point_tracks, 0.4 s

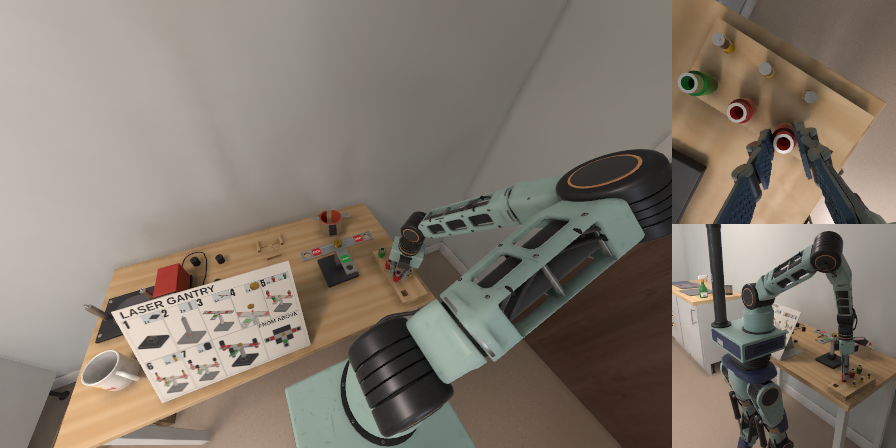R 229 182 826, 4 62 79, 92 28 -27, 27. Base. Camera 784, 0 -70 -71
0: (403.9, 256.2, 0.731)
1: (391.0, 270.3, 0.832)
2: (403.7, 274.7, 0.819)
base: (0.000, 0.000, 0.000)

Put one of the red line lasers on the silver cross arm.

0: (407.2, 240.5, 0.676)
1: (396.9, 258.9, 0.773)
2: (402.7, 260.9, 0.768)
